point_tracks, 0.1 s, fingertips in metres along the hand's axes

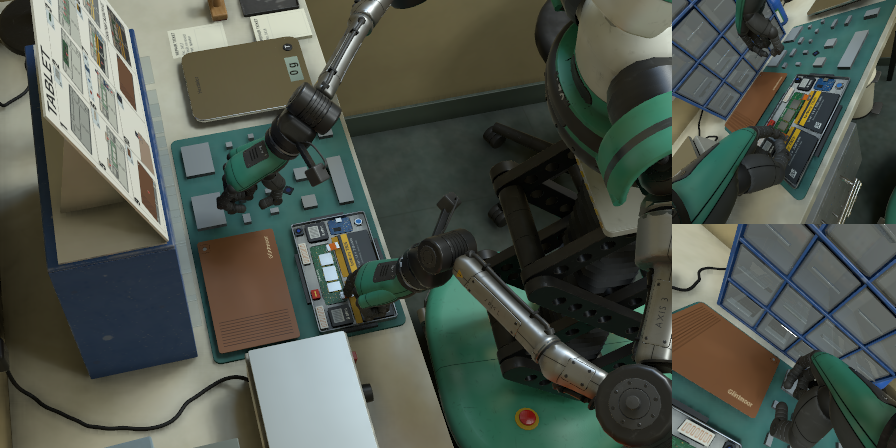R -132 -23 1617, -1 58 81, -97 19 -15, 9, tips 17 29 106, 18 64 108, 6 43 74, -10 41 66, -22 40 59. L 76 126 1556, 12 60 79, 96 15 -25, 0, tips 32 -78 94, 29 -110 121, 5 -41 64, -10 -38 59, -22 -37 55. Base. Camera 1370, 1 -58 -82
0: (247.1, 160.9, 1.519)
1: (260.6, 206.9, 1.619)
2: (242.4, 210.4, 1.615)
3 thumb: (0.017, 0.029, 0.106)
4 index: (0.018, 0.064, 0.108)
5 middle: (0.006, 0.043, 0.074)
6 ring: (-0.010, 0.041, 0.066)
7 little: (-0.022, 0.040, 0.059)
10: (378.2, 260.6, 1.461)
11: (391.1, 306.5, 1.554)
12: (378.4, 304.3, 1.559)
13 thumb: (0.032, -0.078, 0.094)
14 index: (0.029, -0.110, 0.121)
15 middle: (0.005, -0.041, 0.064)
16 ring: (-0.010, -0.038, 0.059)
17 little: (-0.022, -0.037, 0.055)
base: (0.000, 0.000, 0.000)

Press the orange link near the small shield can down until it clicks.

0: (246.8, 161.2, 1.519)
1: (260.3, 207.1, 1.619)
2: (242.3, 210.6, 1.615)
3 thumb: (0.017, 0.030, 0.106)
4 index: (0.017, 0.064, 0.108)
5 middle: (0.006, 0.044, 0.074)
7 little: (-0.021, 0.040, 0.059)
10: (377.9, 259.4, 1.464)
11: (391.8, 304.6, 1.557)
12: (379.0, 303.2, 1.561)
14 index: (0.029, -0.111, 0.121)
16 ring: (-0.010, -0.037, 0.059)
17 little: (-0.021, -0.037, 0.055)
